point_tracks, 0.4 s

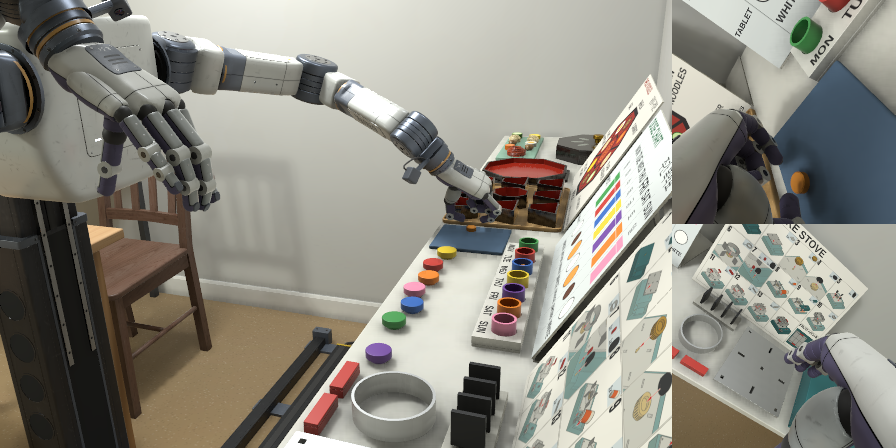R -172 -34 599, 5 94 33, 92 8 -38, 96, tips 15 -12 123, 21 106 124, 4 106 125, -13 107 122, -28 104 102. L 279 -3 1281, 19 79 59, -92 -6 39, 16, tips 17 -25 106, 17 -69 108, 6 -43 74, -10 -40 66, -22 -39 60. Base. Camera 459, -5 -94 -33
0: (134.4, 57.4, 0.559)
1: (106.1, 183.4, 0.621)
2: (205.4, 191.1, 0.577)
3: (0.015, -0.012, 0.123)
4: (0.021, 0.106, 0.124)
5: (0.004, 0.106, 0.125)
6: (-0.013, 0.107, 0.122)
7: (-0.028, 0.104, 0.102)
10: (468.0, 172.3, 1.211)
11: (463.1, 220.9, 1.288)
12: (481.0, 222.0, 1.274)
13: (0.017, -0.025, 0.106)
14: (0.017, -0.069, 0.108)
15: (0.006, -0.043, 0.074)
16: (-0.010, -0.040, 0.066)
17: (-0.022, -0.039, 0.060)
base: (0.000, 0.000, 0.000)

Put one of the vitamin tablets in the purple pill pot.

0: (134.7, 57.3, 0.559)
1: (106.3, 183.3, 0.621)
2: (205.6, 191.0, 0.577)
10: (470.2, 164.4, 1.231)
11: (462.5, 220.5, 1.283)
12: (480.6, 221.5, 1.269)
17: (-0.021, -0.039, 0.060)
